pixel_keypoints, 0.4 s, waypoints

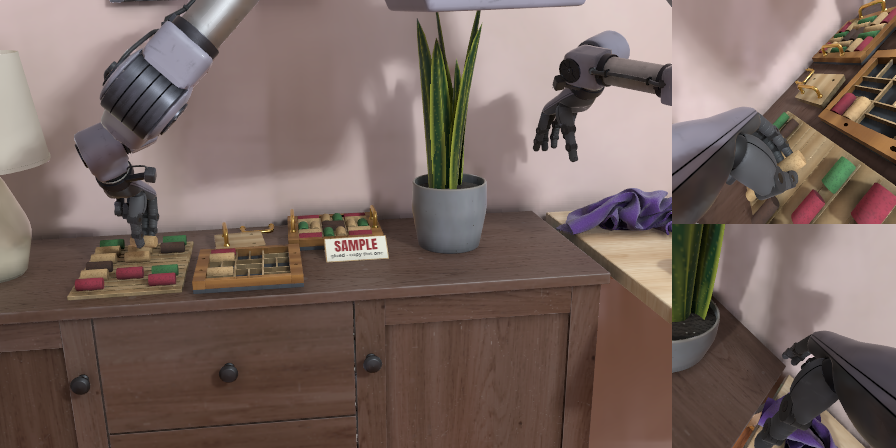R 444 -148 1508, 2 96 29, -28 -27 92, 96, tips 15 -12 123, 26 105 124, 5 106 125, -16 106 122, -40 102 103. L -362 25 1411, 1 95 31, -16 31 -94, 17, tips 15 -29 124, 22 -61 125, 5 -61 125, -12 -42 57, -28 -39 52. Base. Camera 499, -3 -96 -29

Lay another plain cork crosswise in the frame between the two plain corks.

R722299500734397500703381500 L318418491320512500328507489t501488497i500505498m500504498r500499499l500500499 B500500500
